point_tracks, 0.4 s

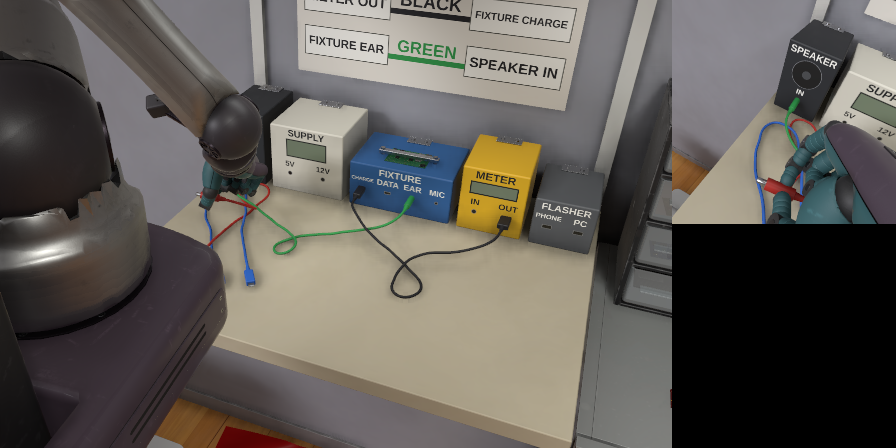R -184 -33 985, -37 71 59, 27 -53 81, 0, tips 18 35 106, 19 56 108, 7 45 63, -10 43 56, -22 42 51. Base. Camera 579, 1 -83 -55
0: (234.6, 137.4, 0.914)
1: (209.3, 204.1, 0.977)
2: (214.9, 197.5, 0.993)
3: (0.018, 0.035, 0.106)
4: (0.019, 0.056, 0.108)
5: (0.007, 0.045, 0.063)
6: (-0.010, 0.043, 0.056)
7: (-0.022, 0.042, 0.051)
base: (0.000, 0.000, 0.000)

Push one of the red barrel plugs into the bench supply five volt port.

0: (244.1, 136.0, 0.918)
1: (224.5, 195.7, 0.998)
2: (234.6, 190.8, 1.011)
3: (0.020, 0.048, 0.099)
4: (0.022, 0.044, 0.101)
6: (-0.010, 0.042, 0.056)
7: (-0.021, 0.042, 0.051)
